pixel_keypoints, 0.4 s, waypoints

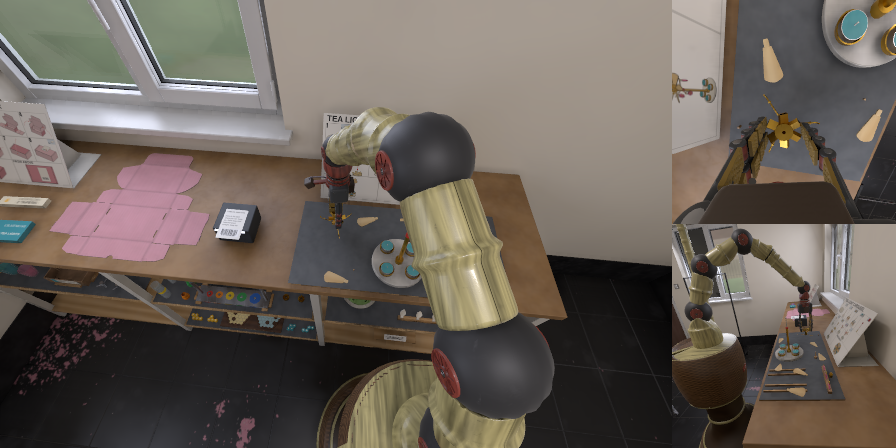R 3 -27 966, -1 56 83, 12 82 -56, 54. Base. Camera 865, 0 -57 -82

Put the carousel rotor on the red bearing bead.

R529425343525455361524482361
